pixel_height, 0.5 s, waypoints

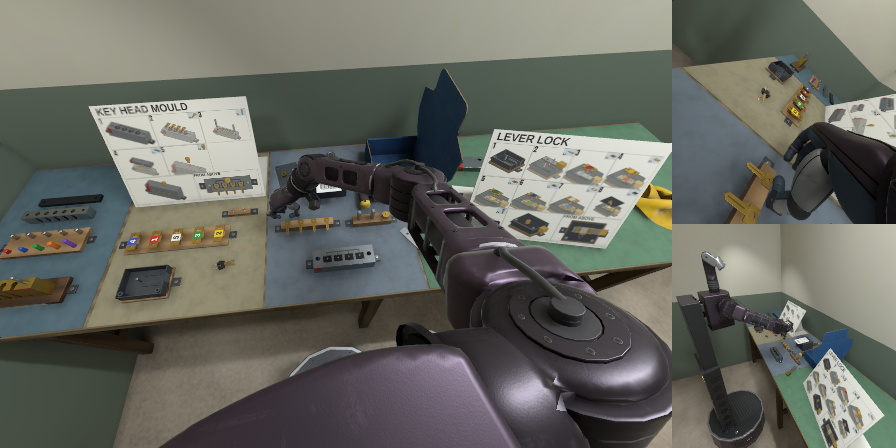R -147 616 408, 0 100 -1, -99 0 -11, 12, tips 14 22 91, 14 57 91, 5 37 62, -8 34 55, -18 33 50. Base. Head -21 58. Camera 678, 0 85 53, 100 0 0

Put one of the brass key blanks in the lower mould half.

R286223019501500500501t500500500i500500500m500500500r500500501l500500500 B500500500 E500499
